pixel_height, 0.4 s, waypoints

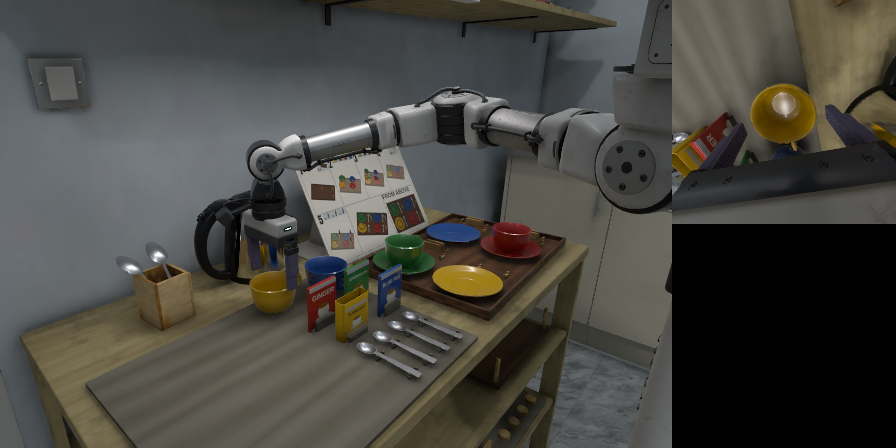R -128 375 767, 0 100 0, -69 1 72, 110. Base. Camera 461, 0 34 94, 100 1 0

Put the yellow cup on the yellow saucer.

R273287052 B500500500
